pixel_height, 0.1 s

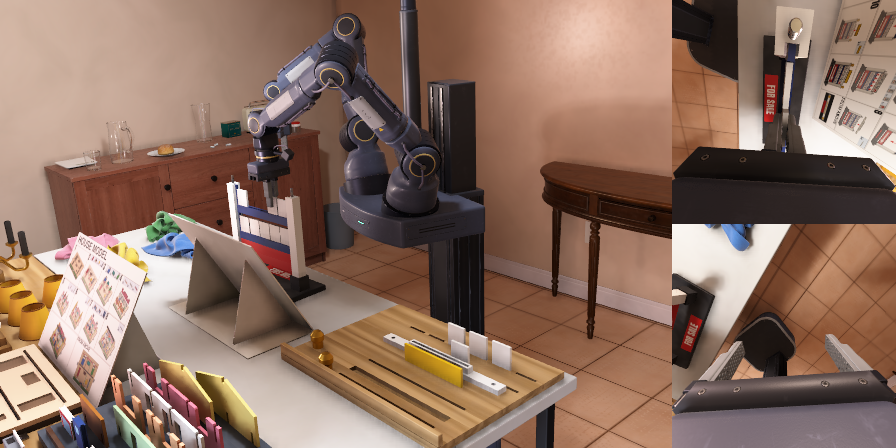R -219 440 2259, 0 100 0, 19 0 98, 110. L -213 483 1829, 0 100 0, -75 0 -66, 5. Base. Camera 737, -2 29 96, 100 7 0

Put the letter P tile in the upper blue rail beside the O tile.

R280156297500500500500 L271202251500500500495 B500500500
